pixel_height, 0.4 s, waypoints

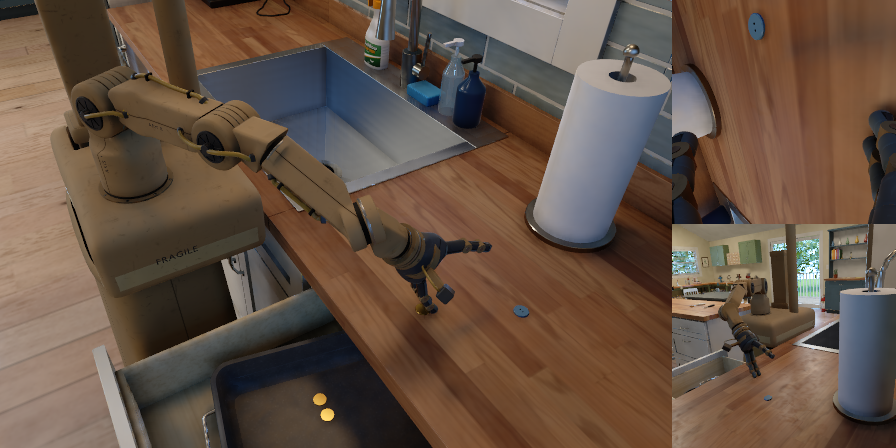R 182 580 567, 66 70 28, -64 72 -28, 106, tips 0 -64 122, 10 60 124, -10 59 125. Camera 636, 0 64 77, 100 0 0

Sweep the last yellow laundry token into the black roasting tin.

R414298046492490517500t500500500i500510496m500512495
